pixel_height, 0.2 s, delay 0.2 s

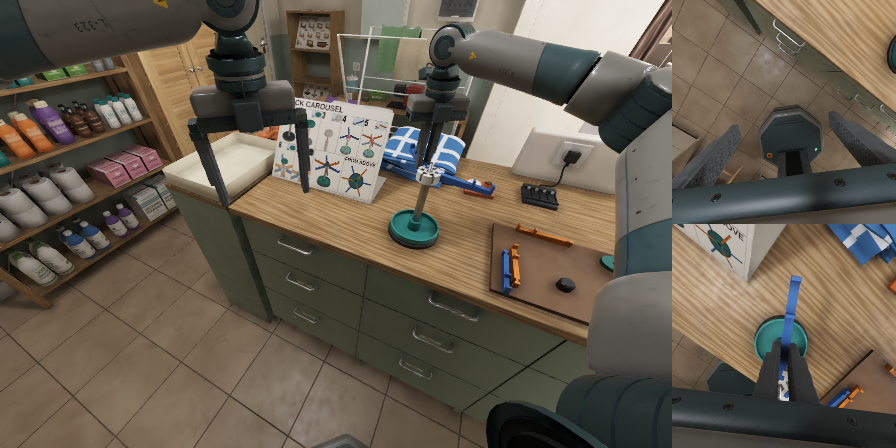R 232 331 606, 0 100 0, 100 0 7, 11. L -124 254 366, 0 100 0, 96 0 30, 128. Base. Camera 539, 0 67 74, 100 0 0

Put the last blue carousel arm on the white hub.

R422162207500500500514 L265190285500500500500
